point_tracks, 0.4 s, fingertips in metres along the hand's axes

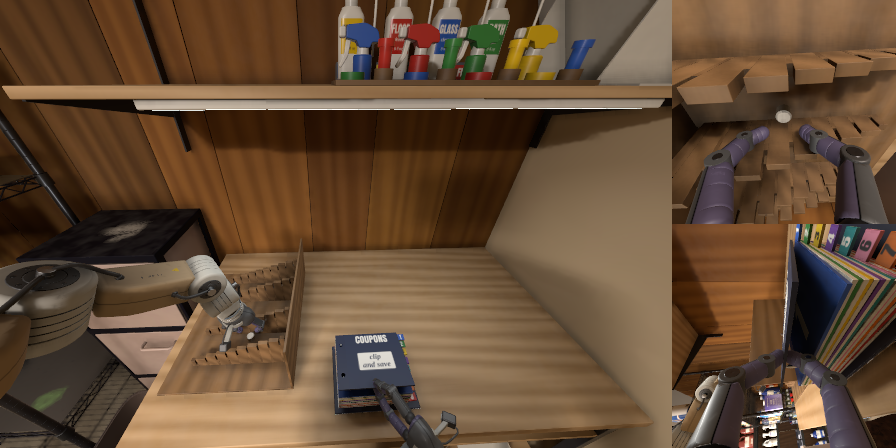R 95 369 507, -53 -32 79, 3 92 39, 0, tips 0 -6 145, 0 8 146. L -265 318 676, -1 66 75, -100 1 -3, 34, tips 0 26 146, 0 -25 147. Base. Head -2 32. Camera 1504, 0 -85 -53
0: (421.2, 444.0, 0.412)
1: (377.3, 383.2, 0.503)
2: (376.9, 388.8, 0.511)
3 thumb: (0.000, -0.006, 0.145)
4 index: (0.000, 0.008, 0.146)
10: (234.4, 314.0, 0.586)
11: (238.1, 328.5, 0.675)
12: (256.4, 328.0, 0.677)
13 thumb: (0.000, 0.026, 0.146)
14 index: (0.000, -0.025, 0.147)
base: (0.000, 0.000, 0.000)
head: (-0.033, 0.559)

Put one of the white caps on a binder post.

0: (422.1, 432.4, 0.407)
1: (377.0, 382.9, 0.508)
2: (377.2, 391.0, 0.510)
3 thumb: (0.000, 0.020, 0.128)
4 index: (0.000, -0.030, 0.118)
10: (237.2, 322.3, 0.604)
11: (240.7, 335.2, 0.693)
12: (258.5, 334.7, 0.695)
head: (-0.032, 0.560)
